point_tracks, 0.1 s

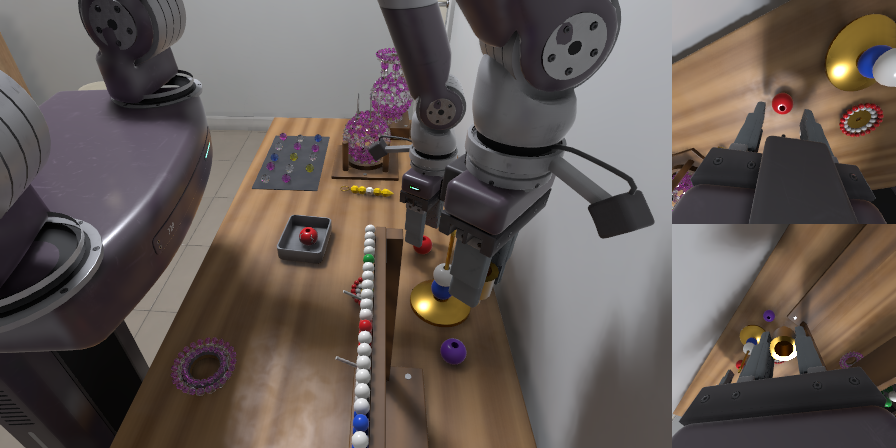R 137 53 404, 2 78 62, -72 44 -54, 31. L 148 8 709, 2 78 62, -61 50 -61, 50. Base. Camera 501, -2 -78 -62
0: (505.1, 170.6, 0.330)
1: (489.8, 264.1, 0.418)
2: (461.4, 291.4, 0.390)
10: (430.2, 166.3, 0.635)
11: (411.6, 238.4, 0.688)
12: (431.7, 217.4, 0.731)
base: (0.000, 0.000, 0.000)

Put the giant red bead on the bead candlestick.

0: (505.4, 170.2, 0.330)
1: (487.5, 266.4, 0.415)
2: (464.5, 288.4, 0.393)
10: (430.5, 168.5, 0.637)
11: (411.9, 240.3, 0.690)
12: (431.9, 219.1, 0.733)
